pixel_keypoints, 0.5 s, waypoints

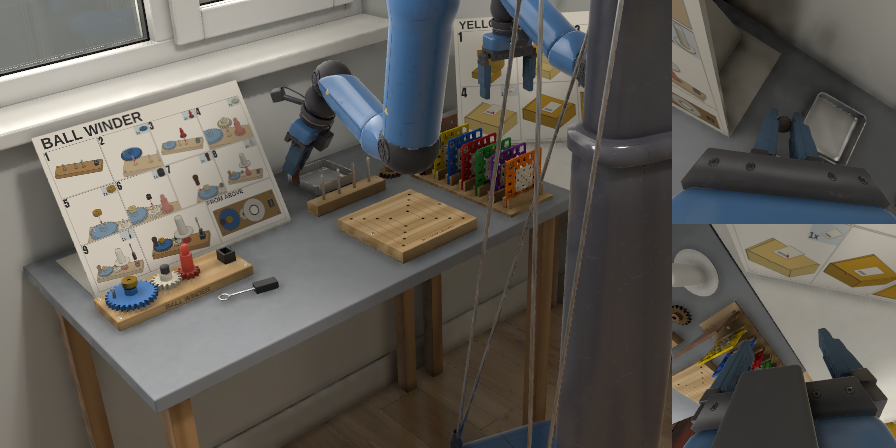R 370 -294 1863, 7 89 45, 94 -21 26, 94. L -87 -123 1778, -36 68 64, 51 -43 74, 20. Base. Camera 776, -7 -89 -45

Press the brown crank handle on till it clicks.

R669215499645303500691290500 L464326439444395434438402441 B500500500
